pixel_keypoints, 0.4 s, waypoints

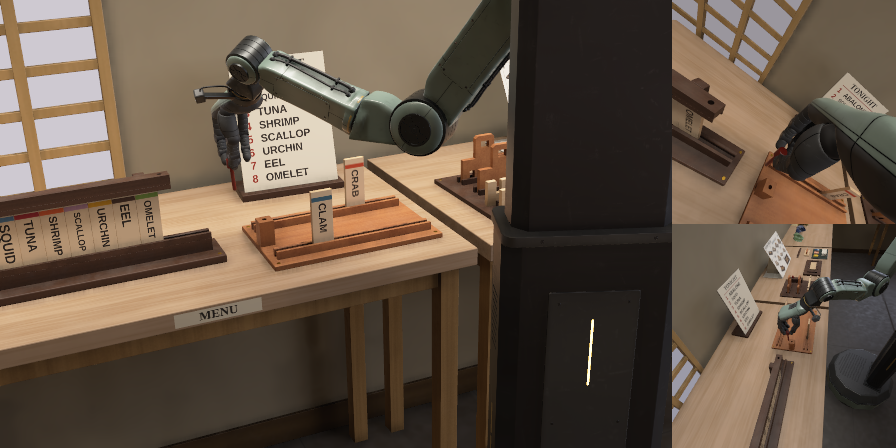R -213 -133 1805, 2 91 42, -37 -39 85, 7, tips 19 42 148, 27 72 150, 5 65 149, -16 63 146. Camera 757, -4 -92 -38

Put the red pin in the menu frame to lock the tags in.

R343284476351374478348369475t502515495i499488496m500497499r500500500
